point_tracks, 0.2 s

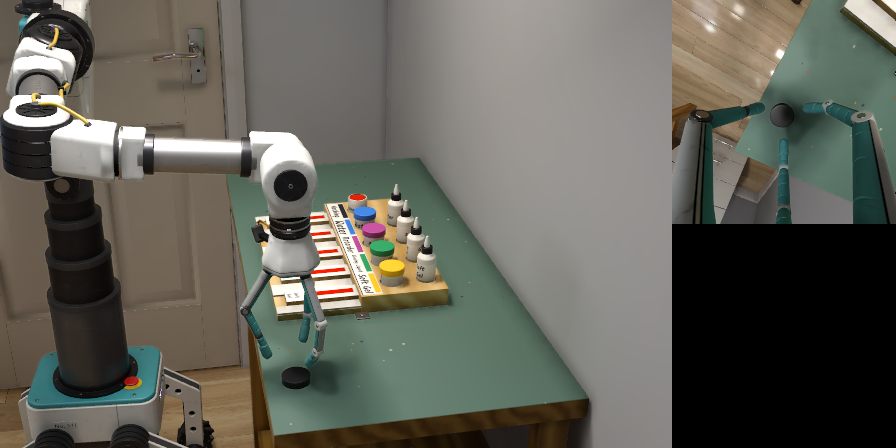R -66 193 1435, 0 90 44, 99 -8 15, 65, tips 0 -39 200, 33 19 199, -34 19 199. Base. Camera 842, -1 -90 -43
0: (290.6, 280.3, 1.383)
1: (265.2, 350.9, 1.428)
2: (319.6, 345.4, 1.441)
3: (0.000, -0.039, 0.200)
4: (0.033, 0.019, 0.199)
5: (-0.034, 0.019, 0.199)
base: (0.000, 0.000, 0.000)

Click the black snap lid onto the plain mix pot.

0: (290.8, 287.1, 1.377)
1: (265.3, 358.1, 1.422)
2: (320.3, 352.4, 1.435)
4: (0.033, 0.020, 0.199)
